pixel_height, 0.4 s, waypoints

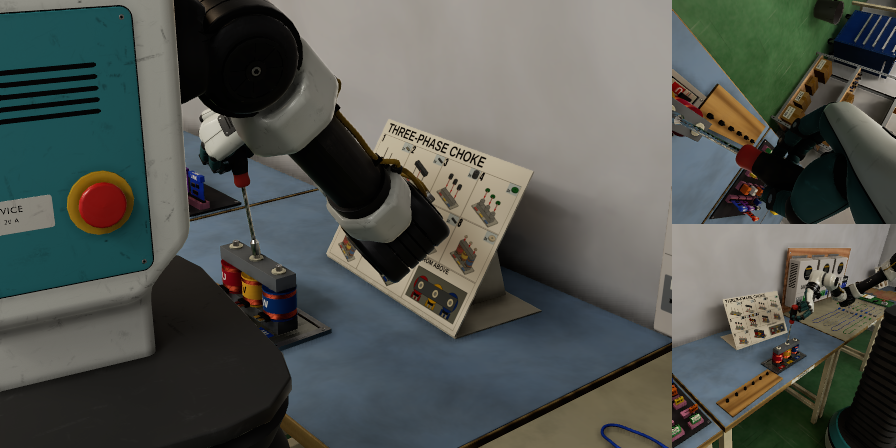R -162 389 1323, -2 56 82, -91 34 -25, 23, tips 15 24 124, 22 64 125, 5 60 125, -10 44 56, -22 42 51. Base. Camera 663, 0 35 94, 100 1 0

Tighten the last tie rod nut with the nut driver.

R236156275504532503485t500525492i499484494m500490496r500500500l501500500 B500500500
